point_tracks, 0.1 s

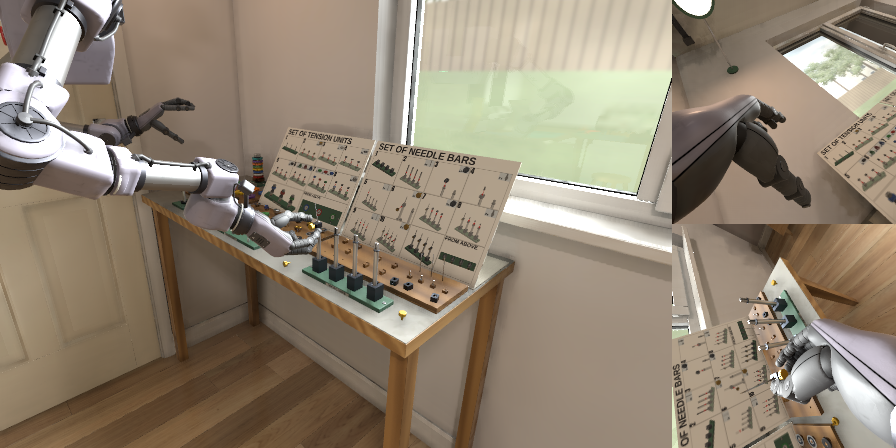R -56 5 845, 71 -24 66, 44 88 -16, 20, tips 15 29 125, 22 64 126, 5 65 125, -11 40 64, -27 38 57. L -490 -325 1252, 84 22 49, -41 86 31, 96, tips 15 12 123, 26 -105 124, 5 -106 125, -16 -106 122, -40 -102 103. Base. Camera 434, 1 -94 -35
0: (264.1, 240.3, 0.766)
1: (305.7, 217.5, 0.849)
2: (313.5, 233.5, 0.842)
3: (0.015, 0.029, 0.125)
4: (0.022, 0.064, 0.126)
5: (0.005, 0.065, 0.125)
6: (-0.011, 0.040, 0.064)
7: (-0.027, 0.038, 0.057)
10: (144.4, 109.5, 1.192)
11: (179.4, 139.6, 1.270)
12: (189.6, 106.0, 1.234)
13: (0.015, 0.012, 0.123)
14: (0.026, -0.105, 0.124)
15: (0.005, -0.106, 0.125)
16: (-0.016, -0.106, 0.122)
17: (-0.040, -0.102, 0.103)
base: (0.000, 0.000, 0.000)

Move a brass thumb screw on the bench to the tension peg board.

0: (263.8, 240.3, 0.766)
1: (305.4, 217.5, 0.848)
2: (313.3, 233.7, 0.842)
5: (0.005, 0.064, 0.125)
6: (-0.011, 0.040, 0.065)
7: (-0.027, 0.037, 0.059)
10: (144.4, 109.4, 1.192)
11: (179.3, 139.5, 1.269)
12: (189.6, 106.0, 1.234)
